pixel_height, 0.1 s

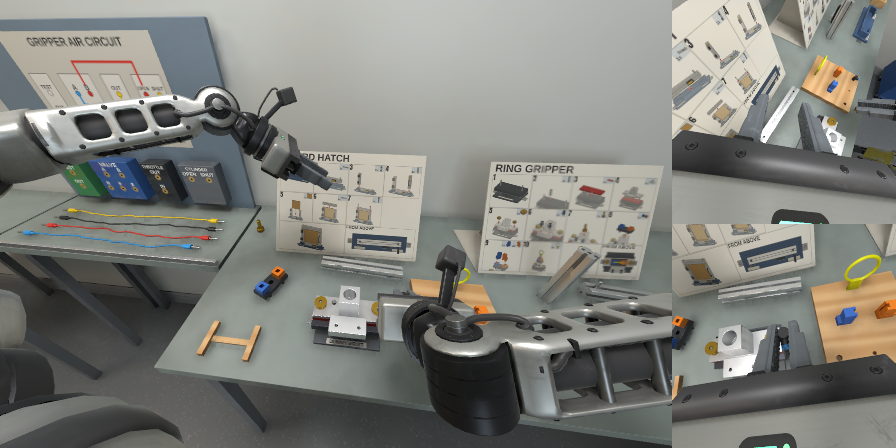R 118 338 230, 6 64 77, 100 0 -8, 12. L -27 206 419, 77 62 16, 20 0 -98, 38. Base. Head 22 38. Camera 493, 0 61 79, 100 0 0

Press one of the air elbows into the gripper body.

R371296161501500500488 L322177288 B500500500
